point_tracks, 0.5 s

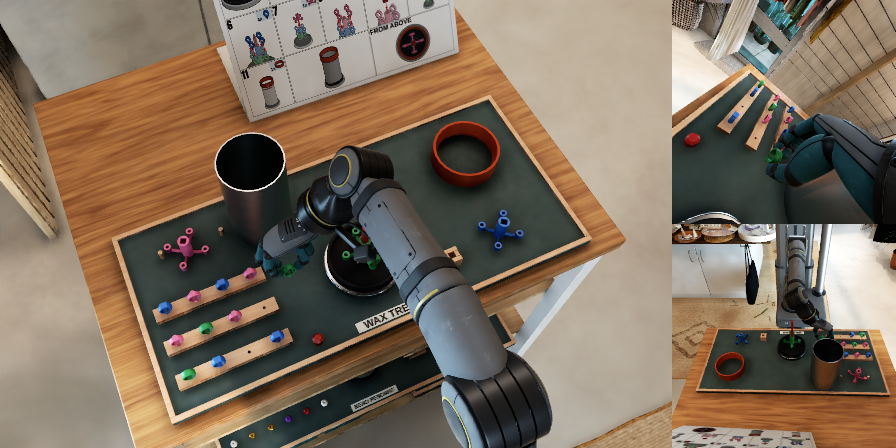R -69 60 964, 1 48 88, -98 18 -9, 16, tips 13 25 104, 20 54 106, 5 53 105. Base. Camera 968, -1 -47 -88
0: (280.5, 225.0, 0.859)
1: (299.4, 262.2, 0.966)
2: (274.6, 267.0, 0.962)
3: (0.013, 0.025, 0.104)
4: (0.020, 0.054, 0.106)
5: (0.005, 0.053, 0.105)
base: (0.000, 0.000, 0.000)

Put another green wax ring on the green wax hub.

0: (347.2, 173.3, 0.884)
1: (358.0, 215.3, 0.991)
2: (335.3, 219.8, 0.987)
3: (0.013, 0.026, 0.104)
4: (0.019, 0.051, 0.105)
